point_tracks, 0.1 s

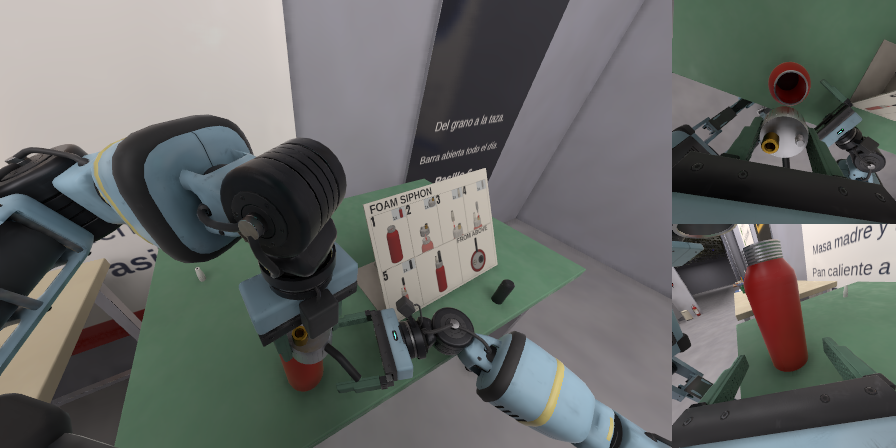R 8 245 429, -98 21 4, -9 -60 79, 103. L -35 145 295, 0 80 60, 83 -34 44, 59. Base. Head 12 37. Camera 524, 0 -80 -60
0: (401.4, 339.5, 0.424)
1: (343.4, 389.6, 0.380)
2: (336.2, 320.8, 0.478)
10: (300.1, 272.5, 0.222)
11: (333.6, 317.3, 0.312)
12: (280.7, 350.6, 0.277)
base: (0.000, 0.000, 0.000)
head: (0.210, 0.647)

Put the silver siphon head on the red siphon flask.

0: (396.6, 340.6, 0.424)
1: (338.1, 390.7, 0.380)
2: (332.0, 321.7, 0.478)
10: (300.2, 272.2, 0.222)
11: (331.9, 318.2, 0.311)
12: (283.2, 348.9, 0.278)
head: (0.208, 0.647)
